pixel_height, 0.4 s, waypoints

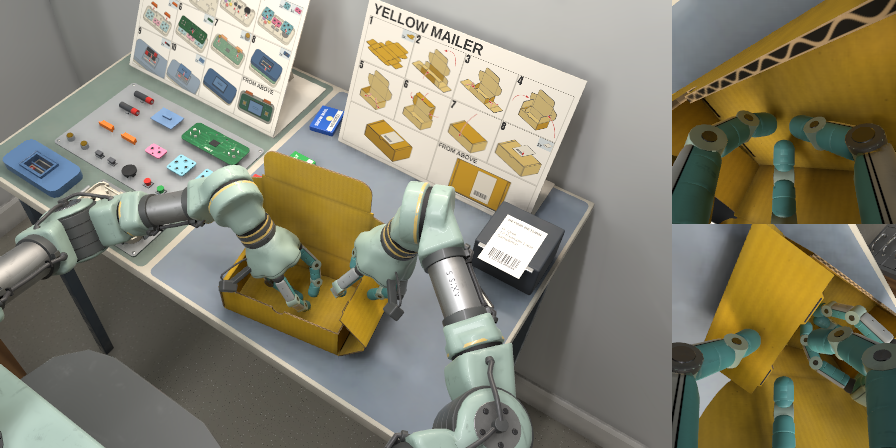R 33 906 617, -36 92 17, -83 -40 39, 44, tips 0 -30 147, 26 15 147, -26 15 146. L -56 994 648, 43 88 -18, -80 47 37, 14, tips 0 14 145, 13 -7 147, -14 -8 147. Base. Camera 1015, 0 78 63, 100 0 0

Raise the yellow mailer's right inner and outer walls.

R335277097497500494499t500501500i501501500m499500500 L302299012499500502516t500522507i500500500m500500501 B500500500
